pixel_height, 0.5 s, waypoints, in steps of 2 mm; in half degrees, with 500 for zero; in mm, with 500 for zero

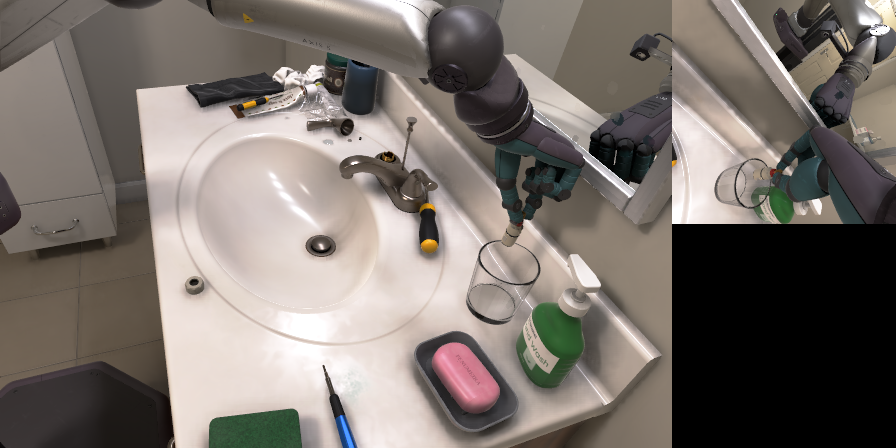R 254 378 453, 14 97 -21, 93 -5 37, 0, tips 16 38 124, 17 55 125, 6 45 63, -10 43 56, -22 42 51. Camera 1390, 4 67 74, 100 -6 0

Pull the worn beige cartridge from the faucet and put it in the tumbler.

R525217504500499499500t502511497i502489496m500500500r500500500l501499501
